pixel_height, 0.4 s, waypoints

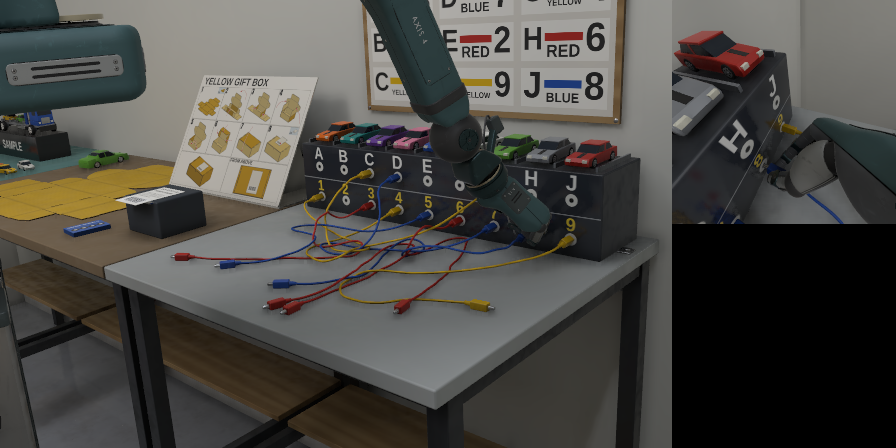R 282 372 1132, 14 70 70, 72 41 -56, 1, tips 17 35 124, 16 57 126, 7 45 63. Base. Camera 407, -2 28 96, 100 7 0

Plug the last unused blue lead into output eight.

R525232036502505505499t502518494i504481492m500499500 B500500500
